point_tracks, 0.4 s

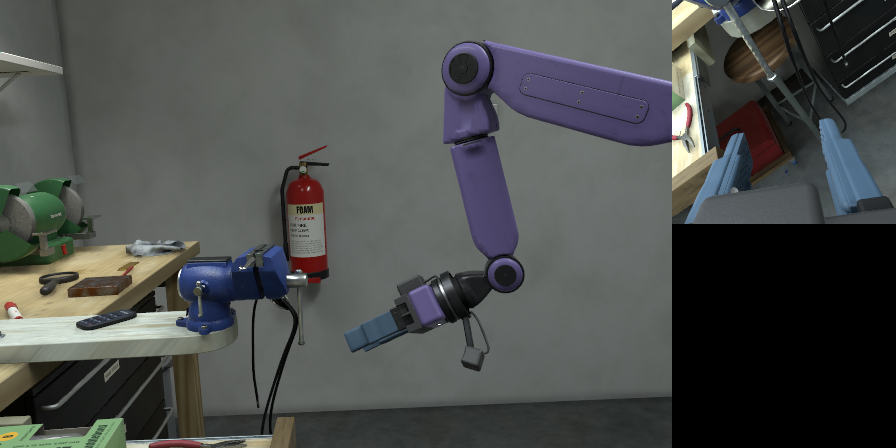R 37 163 835, -87 45 21, 32 18 93, 54. Camera 1135, -5 -99 -14
0: (438.1, 302.3, 0.809)
1: (353.7, 338.5, 0.801)
2: (368.5, 338.4, 0.869)

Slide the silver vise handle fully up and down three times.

0: (440.3, 329.5, 0.832)
1: (353.7, 349.5, 0.817)
2: (361.8, 342.3, 0.889)
